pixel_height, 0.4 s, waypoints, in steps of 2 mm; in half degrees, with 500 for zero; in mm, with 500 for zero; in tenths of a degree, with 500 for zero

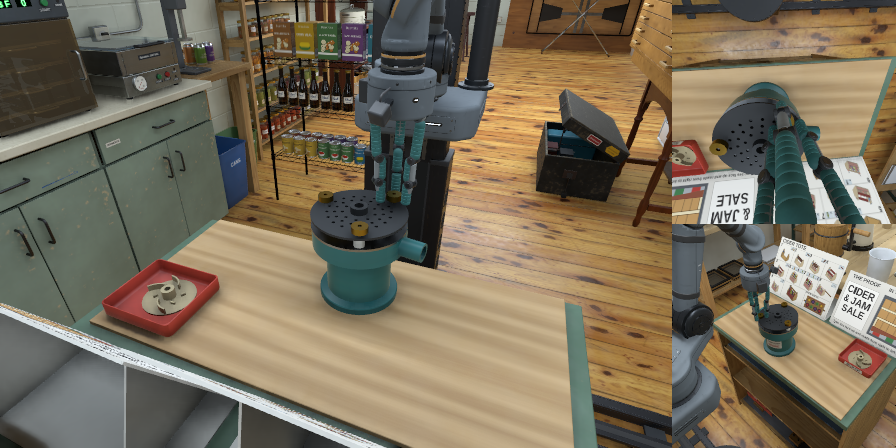R 94 319 620, 0 100 0, 96 1 28, 33. Base. Camera 1334, -1 52 85, 100 2 0

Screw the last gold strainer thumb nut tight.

R393192507500390500500 B500501500
